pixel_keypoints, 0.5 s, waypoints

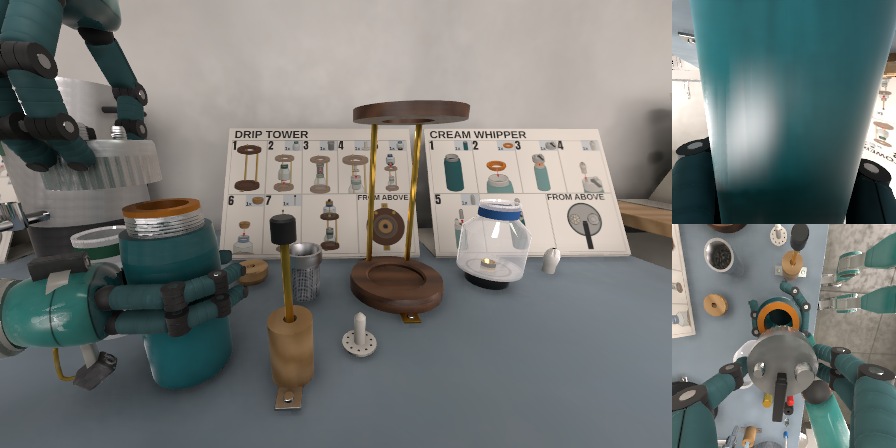R -190 -63 203, 0 95 30, 15 30 -94, 65, tips 0 -44 145, 12 38 146, -12 39 146. L -122 49 274, 85 -14 51, -53 -26 81, 52, tips 0 34 146, 12 -35 147, -12 -33 147. Base. Head -10 17. Camera 228, 0 -95 -30

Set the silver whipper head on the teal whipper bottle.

R240124524310385488252386566t500526495i500478496m500477496 L234617501385559442389575567t500473492i500521496m500522495 B500500500 E500500
